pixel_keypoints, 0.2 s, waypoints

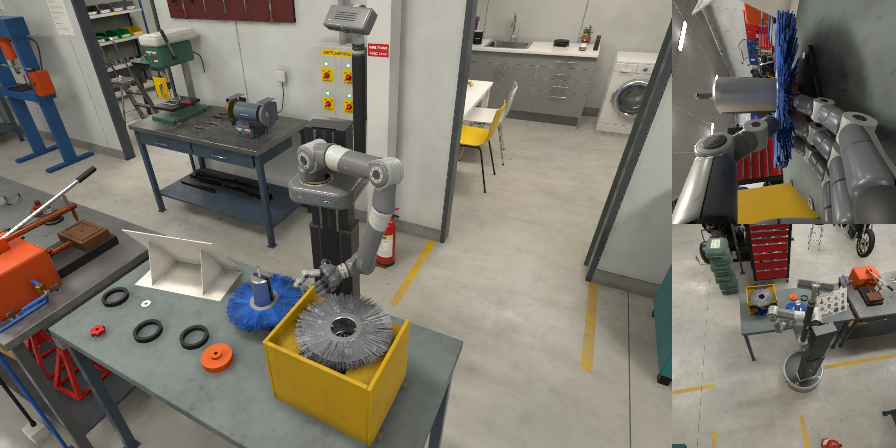R -147 256 1650, -92 36 -13, 22 78 58, 16, tips 0 -19 174, 30 20 179, 0 20 179, -30 20 179. Base. Camera 1192, -4 -83 -55

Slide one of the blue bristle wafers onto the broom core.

R490578500462594504463599499t500523488i500486495m500484494r500484494 B500500500
